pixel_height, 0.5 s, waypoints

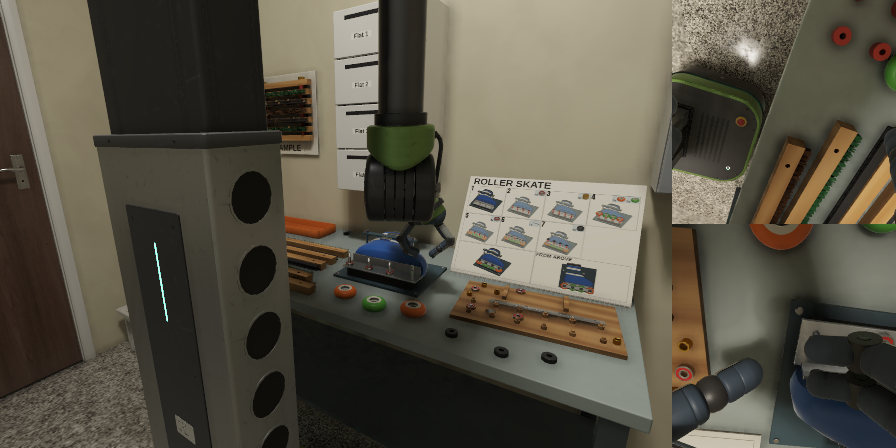R 208 318 847, -1 100 0, -93 -1 37, 23, tips 0 -21 129, 12 20 131, -12 20 131. L -425 261 1061, 0 100 0, 36 0 93, 126, tips 0 75 145, 12 -74 147, -12 -74 147. Base. Camera 426, -1 26 97, 100 3 0

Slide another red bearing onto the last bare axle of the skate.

R471289055499544498501t500500501i500500500m500500500 L196219165500500500500 B500500500
